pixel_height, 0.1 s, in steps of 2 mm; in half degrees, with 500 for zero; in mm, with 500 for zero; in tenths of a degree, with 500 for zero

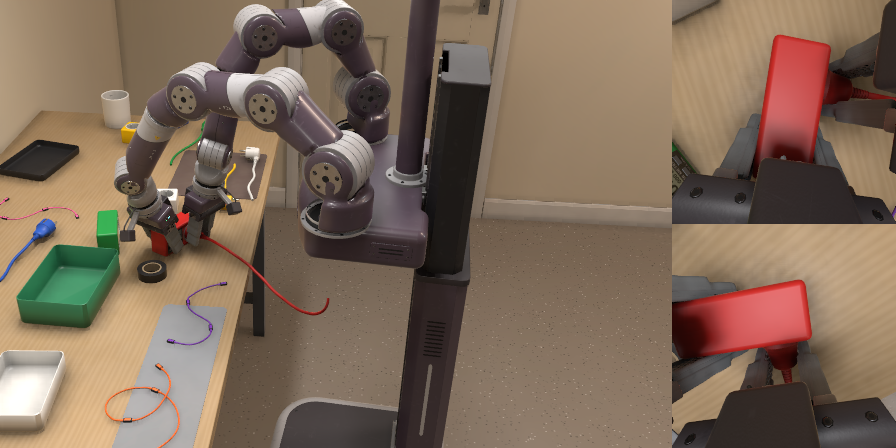R -272 936 1484, -21 98 5, 50 6 87, 30. L -340 942 1462, 20 92 33, 86 0 -51, 49. Base. Camera 1766, 2 51 86, 100 -4 0

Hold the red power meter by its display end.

R198235415500500500491 L166241412500500500490 B500500500
